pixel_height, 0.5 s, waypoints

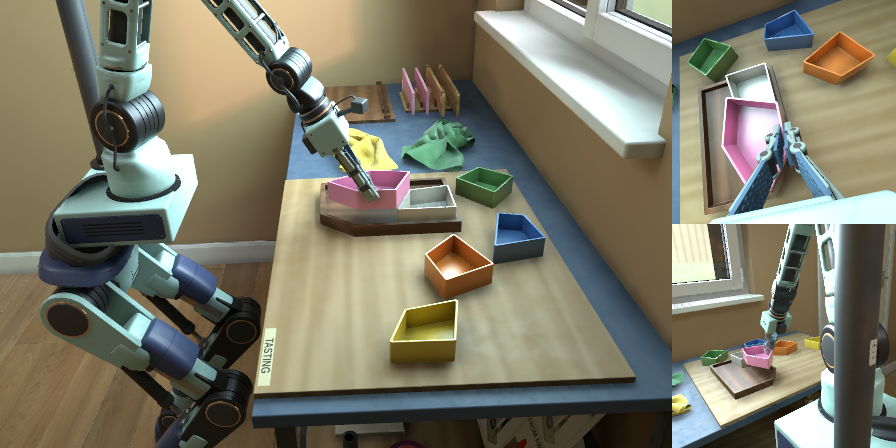R 39 528 1059, 49 87 -1, -2 0 -100, 4. Base. Camera 642, -2 49 87, 100 5 0

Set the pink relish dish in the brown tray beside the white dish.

R366188114501497501496 B500500500
